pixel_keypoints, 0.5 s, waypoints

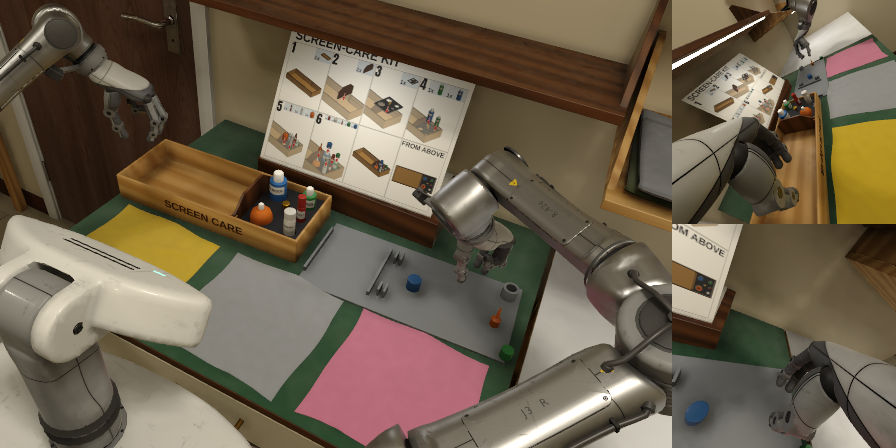R 248 83 989, -8 75 65, 83 -32 47, 36, tips 14 24 134, 26 76 136, 7 77 135, -11 43 72. L -400 -182 1095, -8 76 65, -99 2 -15, 35, tips 14 -25 134, 25 -76 135, 7 -76 135, -11 -43 71. Base. Camera 800, 9 -75 -65

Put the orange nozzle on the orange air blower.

R687527488655609486677589491t500500500i500500500m500500500r500500500 L292281500287364499318364500t500500500i500500500m500500500r500500500 B500500500
